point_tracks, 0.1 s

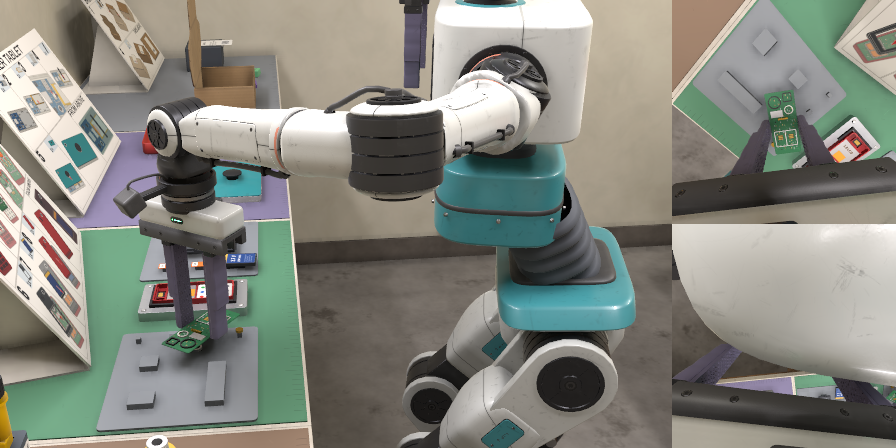R 133 -258 1319, 1 91 41, -17 41 -90, 128. L -172 125 1006, 2 91 41, -86 -19 47, 44. Base. Camera 1371, -1 -91 -41
0: (416.2, -4.4, 1.269)
1: (417.5, 59.4, 1.385)
2: (410.4, 80.2, 1.253)
10: (191.6, 235.8, 0.957)
11: (181.1, 314.4, 1.021)
12: (220.3, 326.9, 0.991)
base: (0.000, 0.000, 0.000)

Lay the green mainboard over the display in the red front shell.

0: (416.2, -4.4, 1.269)
1: (417.5, 59.4, 1.385)
2: (410.4, 80.1, 1.253)
10: (187.6, 221.5, 0.988)
11: (183.8, 295.7, 1.059)
12: (210.3, 312.8, 1.017)
